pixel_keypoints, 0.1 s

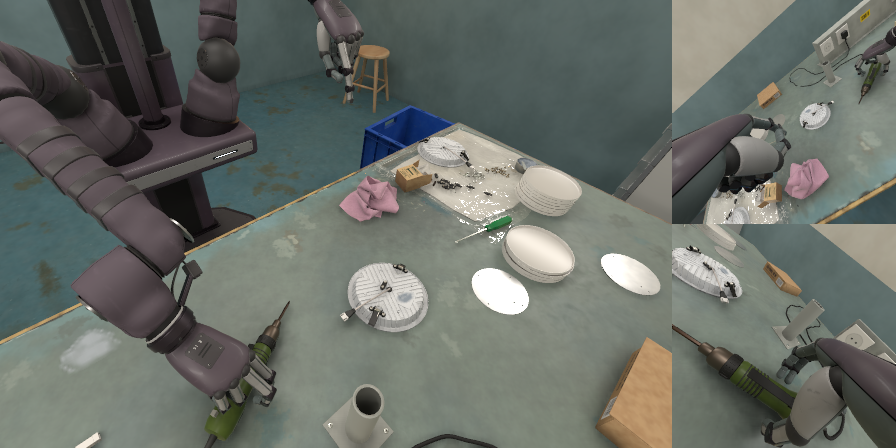R -155 259 538, 4 77 64, 94 19 -29, 58, tips 15 6 140, 24 78 140, 6 78 140, -9 33 71, -22 32 63. L -10 -304 718, -6 71 70, -65 -56 51, 0, tips 35 -89 106, 29 -118 140, 5 -31 67, -8 -29 61, -21 -30 57. Camera 596, 6 -71 -70

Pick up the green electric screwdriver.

R384678500387728497422748503t501509500i497492500m498492500r500500500l500500500 L498193500t500500500i500500500m500500500l500500500
